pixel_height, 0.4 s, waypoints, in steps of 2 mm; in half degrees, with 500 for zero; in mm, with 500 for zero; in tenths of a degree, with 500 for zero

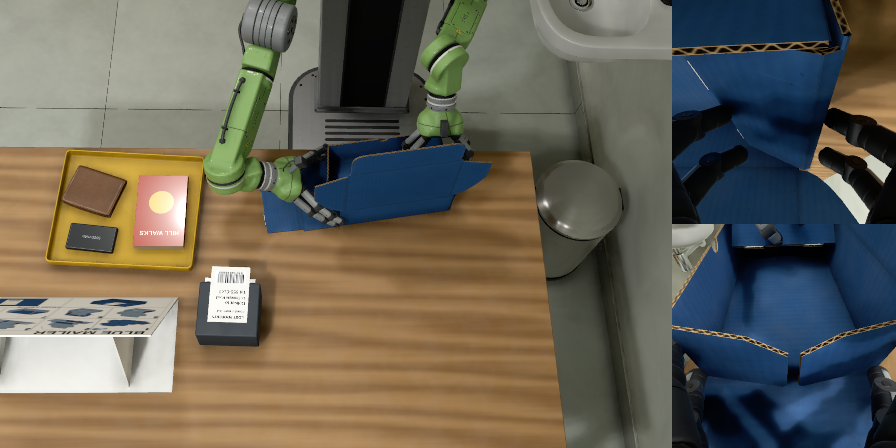R 57 1553 762, 87 47 13, 14 0 -99, 126, tips 19 -81 143, 18 93 135, -18 82 143, -18 -79 145. L 278 1514 782, 4 83 -56, 100 1 8, 70, tips 19 37 138, 18 -49 139, -18 -38 139, -18 38 138. Base. Camera 2399, 4 92 40, 100 -4 0

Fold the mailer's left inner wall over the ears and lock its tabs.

R332184422500500500500t499506503i501492504m500495503r500505502 L436170435497493499486t500496494i500510501m500508492r500495494 B500500500
